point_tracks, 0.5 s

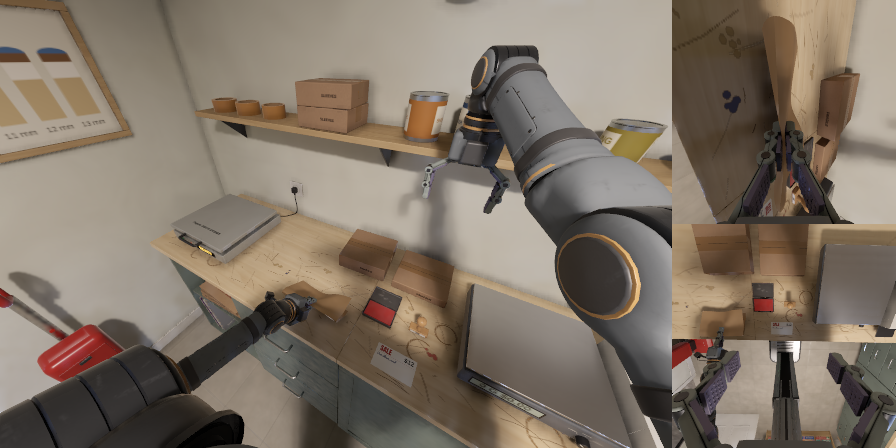R 250 -43 473, 0 80 59, 87 30 -40, 106. L -85 271 777, 37 15 92, 33 -94 2, 2. Camera 764, 0 -80 -60
0: (474.7, 145.1, 0.401)
1: (423.1, 195.2, 0.498)
2: (487.7, 210.8, 0.447)
10: (291.3, 307.9, 0.667)
11: (311.4, 298.3, 0.777)
12: (309.3, 304.2, 0.777)

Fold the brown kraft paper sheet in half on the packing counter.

0: (474.6, 145.1, 0.401)
1: (423.0, 195.2, 0.498)
2: (487.6, 210.8, 0.447)
10: (287.7, 322.7, 0.675)
11: (309.7, 305.9, 0.783)
12: (306.9, 315.4, 0.786)
